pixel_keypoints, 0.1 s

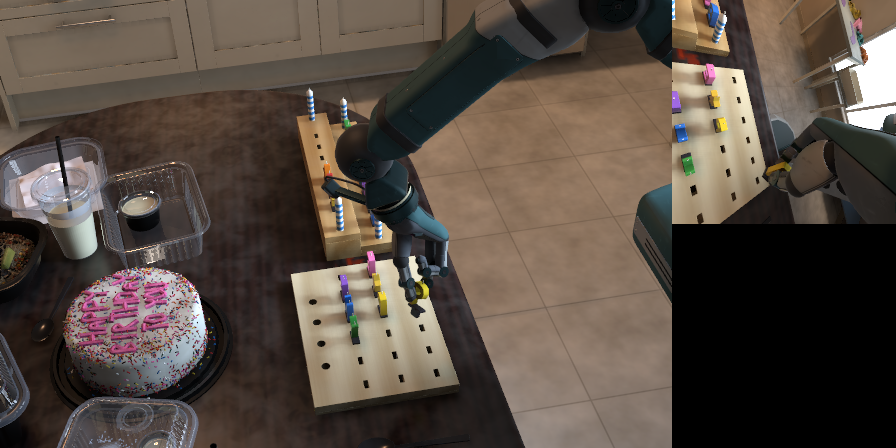R 116 94 1270, -3 97 24, 83 -11 55, 0, tips 15 35 124, 16 57 126, 7 44 72. Base. Camera 1016, -6 -77 -63

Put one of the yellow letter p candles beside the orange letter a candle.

R576467511570594497576592499t500502499i500498500m500500500 B500500500
